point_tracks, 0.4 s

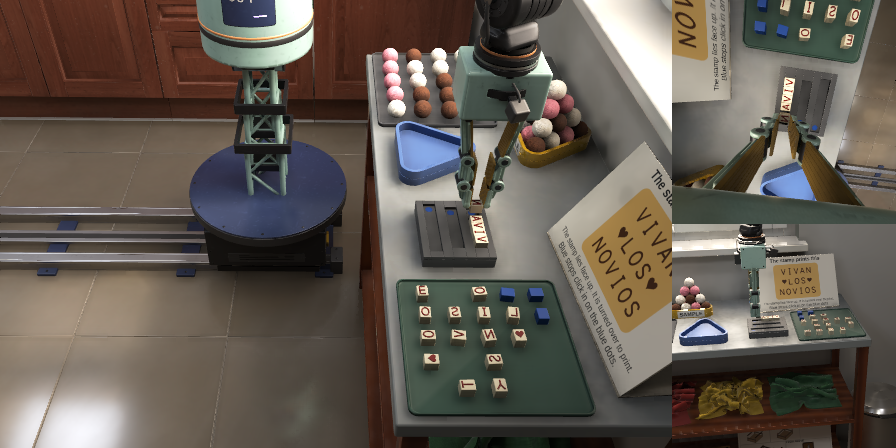R 232 -53 1063, -1 73 68, -100 -1 -1, 19. Base. Camera 751, 1 -73 -68
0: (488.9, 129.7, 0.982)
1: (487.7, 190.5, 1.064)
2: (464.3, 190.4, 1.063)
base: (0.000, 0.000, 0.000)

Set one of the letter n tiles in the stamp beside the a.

0: (487.3, 138.7, 0.992)
1: (483.8, 198.3, 1.074)
2: (465.5, 198.2, 1.073)
